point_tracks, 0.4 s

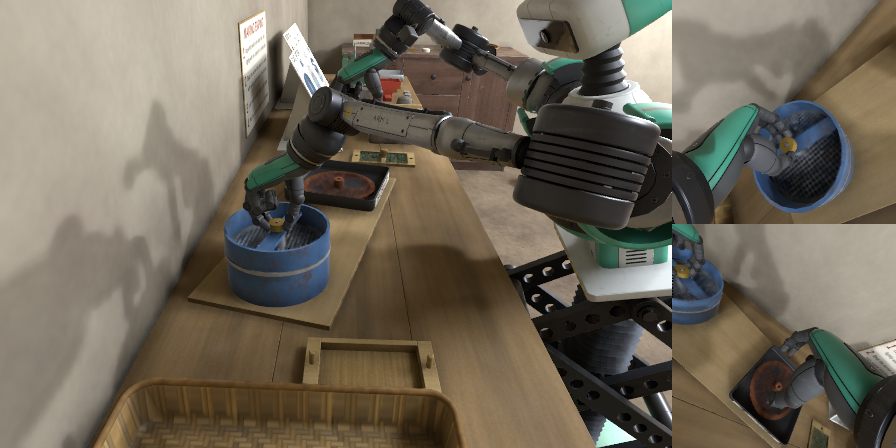R 37 -217 976, -2 88 48, -100 -2 1, 70, tips 15 4 124, 23 89 125, 7 89 125, -10 40 66, -21 39 59. L -96 -3 779, -2 88 47, 95 16 -26, 18, tips 15 -30 124, 23 -64 125, 6 -61 125, -10 -41 57, -22 -41 52. Base. Camera 486, 2 -88 -48
0: (355.5, 55.0, 0.919)
1: (375.5, 117.1, 0.976)
2: (331.3, 116.1, 0.977)
3: (0.015, 0.004, 0.124)
4: (0.023, 0.089, 0.125)
5: (0.007, 0.089, 0.125)
6: (-0.010, 0.040, 0.066)
7: (-0.021, 0.039, 0.059)
10: (272.9, 150.8, 0.722)
11: (286.7, 223.1, 0.774)
12: (265.1, 219.3, 0.783)
13: (0.015, -0.030, 0.124)
14: (0.023, -0.064, 0.125)
15: (0.006, -0.061, 0.125)
16: (-0.010, -0.041, 0.057)
17: (-0.022, -0.041, 0.052)
base: (0.000, 0.000, 0.000)

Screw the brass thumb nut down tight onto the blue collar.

0: (355.5, 55.3, 0.920)
1: (375.5, 117.3, 0.977)
2: (331.3, 116.3, 0.978)
10: (272.0, 150.4, 0.722)
11: (277.4, 223.7, 0.770)
12: (272.1, 217.6, 0.788)
13: (0.016, -0.046, 0.119)
14: (0.022, -0.056, 0.123)
15: (0.006, -0.055, 0.123)
16: (-0.010, -0.044, 0.055)
17: (-0.021, -0.041, 0.051)
